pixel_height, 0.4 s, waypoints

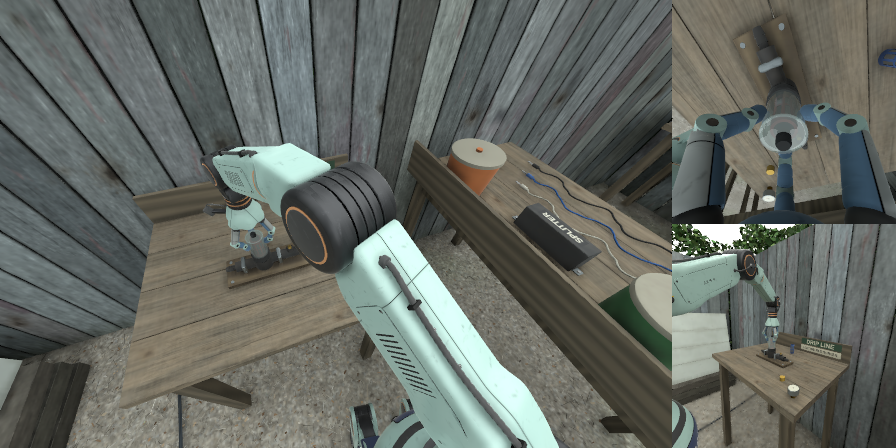R -235 556 423, -1 100 0, 52 1 85, 44, tips 0 -30 146, 26 14 147, -26 17 146. Base. Camera 699, 0 76 66, 100 0 0

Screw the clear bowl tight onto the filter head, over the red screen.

R255238143498610499485t500515494i478492490m517486492
